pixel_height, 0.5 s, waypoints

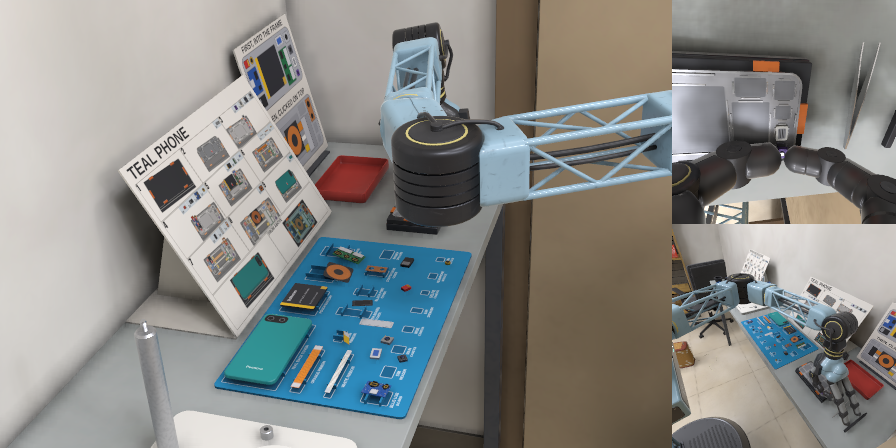R 161 730 1550, 17 98 13, 30 -17 94, 2, tips 0 -15 158, 30 121 160, 0 10 160, -30 121 160. Camera 759, -3 46 89, 100 7 0

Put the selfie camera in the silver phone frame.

R444182026499500500498t500501499i500500500m500499499r500500500
